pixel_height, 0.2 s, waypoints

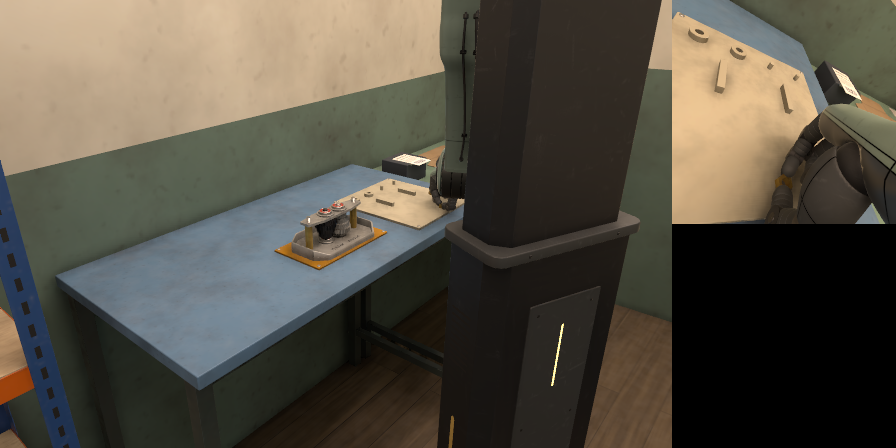R 292 596 1448, 0 100 0, -31 0 95, 3, tips 23 39 128, 25 70 130, 8 52 85, -13 48 75. Base. Camera 593, -1 40 91, 100 2 0

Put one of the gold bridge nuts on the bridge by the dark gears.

R442206001500500500497t501505498i501495498m500500496r500500497 B500500500
